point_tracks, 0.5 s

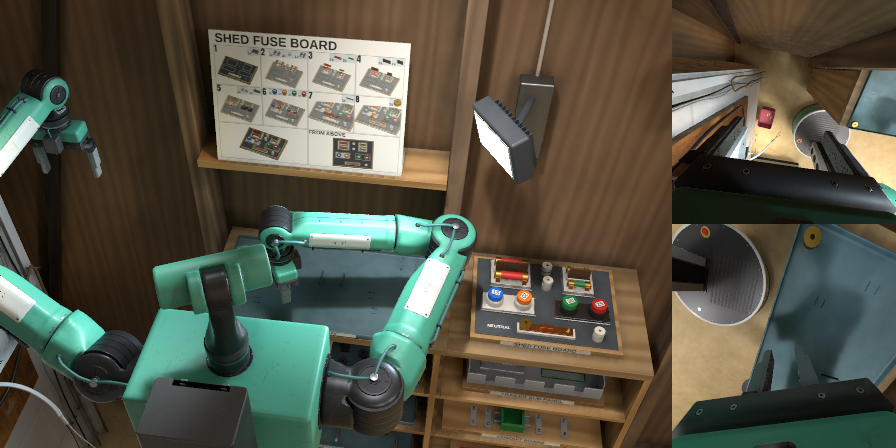R -121 157 1709, 3 72 70, -35 -65 68, 29. L -590 -123 1652, 2 72 69, 99 9 -12, 110. Base. Camera 1387, -2 -72 -69
0: (278.4, 255.3, 1.625)
1: (285.8, 298.8, 1.692)
2: (279.3, 283.6, 1.725)
10: (55.5, 123.8, 1.570)
11: (98.2, 170.0, 1.645)
12: (43.0, 165.4, 1.660)
base: (0.000, 0.000, 0.000)

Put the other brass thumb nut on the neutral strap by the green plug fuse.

0: (224.1, 255.9, 1.648)
1: (234.6, 298.2, 1.715)
2: (226.0, 284.4, 1.746)
10: (55.6, 123.7, 1.569)
11: (98.3, 169.9, 1.645)
12: (43.1, 165.2, 1.660)
